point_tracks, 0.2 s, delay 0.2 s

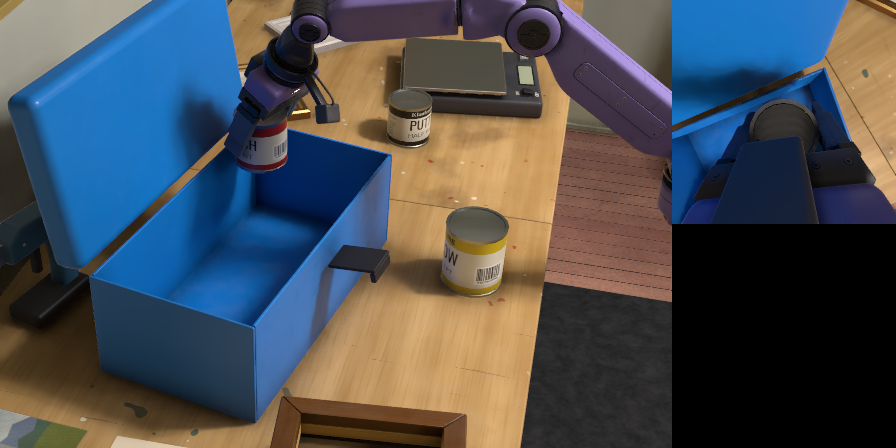R -110 -127 1539, -37 59 72, 59 -45 67, 76. Camera 1864, 2 -82 -57
0: (284.2, 70.8, 1.453)
1: (232.1, 144.7, 1.507)
2: (276.8, 117.2, 1.571)

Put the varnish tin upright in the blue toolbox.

0: (283.9, 81.4, 1.460)
1: (234.5, 152.8, 1.518)
2: (274.7, 128.0, 1.575)
